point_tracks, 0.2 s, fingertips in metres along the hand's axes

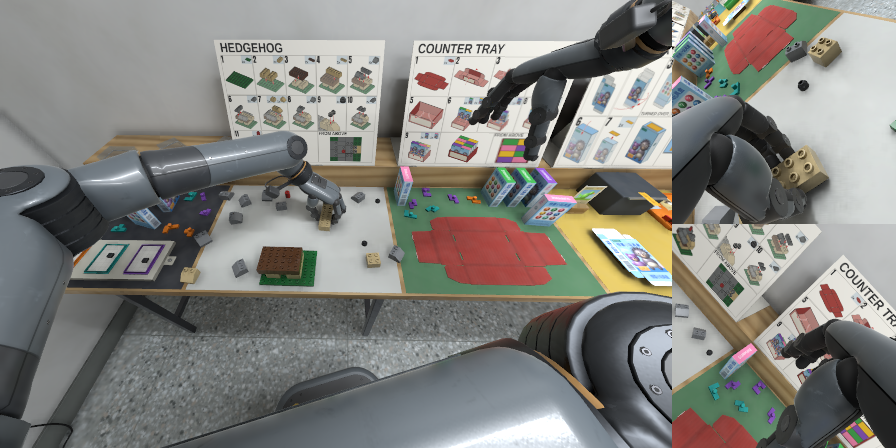R 280 -153 374, 0 64 77, -25 -75 62, 96, tips 17 -13 122, 29 106 123, 6 107 125, -18 107 121. L -28 -18 631, 0 63 78, -99 -8 7, 27, tips 17 -24 123, 25 -67 125, 6 -67 125, -13 -40 65. Head -14 51. Camera 498, 0 -63 -77
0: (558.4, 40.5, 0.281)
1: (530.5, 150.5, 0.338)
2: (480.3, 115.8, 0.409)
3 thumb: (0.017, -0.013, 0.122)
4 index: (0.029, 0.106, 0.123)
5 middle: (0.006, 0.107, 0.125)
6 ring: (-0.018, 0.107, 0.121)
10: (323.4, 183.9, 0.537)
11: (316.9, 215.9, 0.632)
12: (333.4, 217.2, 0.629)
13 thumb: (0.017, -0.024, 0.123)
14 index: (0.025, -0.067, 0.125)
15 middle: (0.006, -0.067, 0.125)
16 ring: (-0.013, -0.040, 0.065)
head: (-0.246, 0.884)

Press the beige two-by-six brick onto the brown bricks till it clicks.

0: (558.3, 40.4, 0.281)
1: (530.4, 150.5, 0.338)
2: (480.2, 115.8, 0.409)
10: (322.9, 179.5, 0.525)
11: (319.0, 212.9, 0.619)
12: (330.5, 213.9, 0.617)
13 thumb: (0.018, -0.044, 0.118)
14 index: (0.024, -0.058, 0.122)
15 middle: (0.006, -0.057, 0.121)
16 ring: (-0.013, -0.040, 0.062)
